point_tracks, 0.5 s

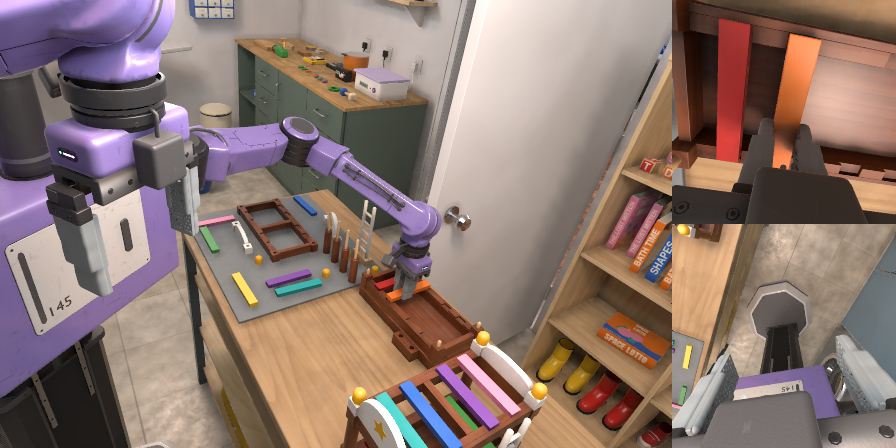R -174 20 399, -10 84 54, -43 45 -78, 94. L 167 166 1100, -10 84 54, 52 51 -69, 21. Base. Camera 793, 10 -84 -54
0: (120.4, 117.4, 0.334)
1: (186.2, 217.5, 0.443)
2: (87.7, 280.4, 0.355)
10: (411.4, 251.0, 1.035)
11: (407.3, 294.6, 1.086)
12: (397.1, 284.6, 1.114)
base: (0.000, 0.000, 0.000)

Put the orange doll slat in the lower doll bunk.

0: (120.5, 117.4, 0.334)
1: (186.3, 217.6, 0.443)
2: (87.7, 280.5, 0.354)
10: (411.0, 254.0, 1.040)
11: (405.8, 296.1, 1.094)
12: (397.9, 288.3, 1.116)
